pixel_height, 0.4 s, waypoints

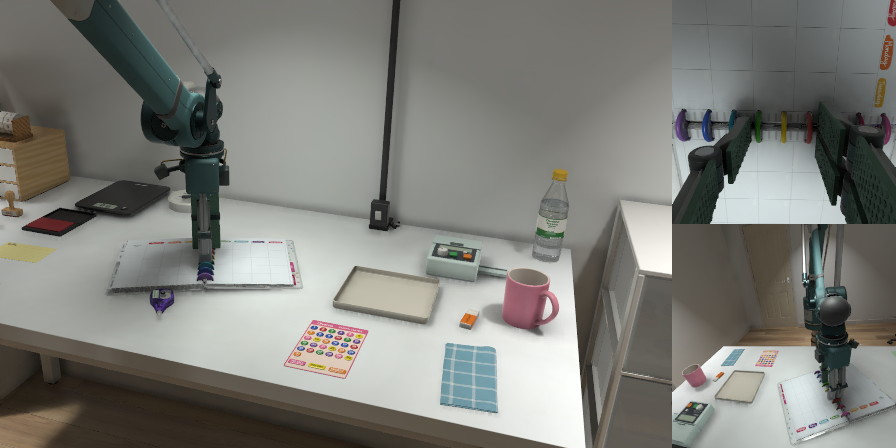R -259 605 1310, 0 100 0, -15 0 99, 65. Camera 653, 2 38 92, 100 -4 0

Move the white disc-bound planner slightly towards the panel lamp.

R205249037
